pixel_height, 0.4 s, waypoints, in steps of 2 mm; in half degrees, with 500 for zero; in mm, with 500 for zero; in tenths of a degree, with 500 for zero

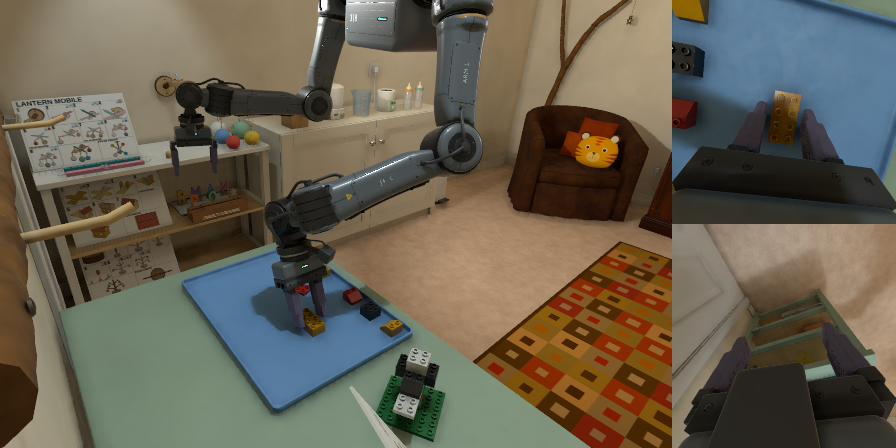R -397 415 1158, -2 100 -7, 90 5 44, 94. L -40 546 673, 23 93 -28, -78 0 -62, 44. Base. Camera 1357, 1 45 89, 100 -2 0

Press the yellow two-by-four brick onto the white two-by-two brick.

R195168472 L309317403500500500473 B500500500
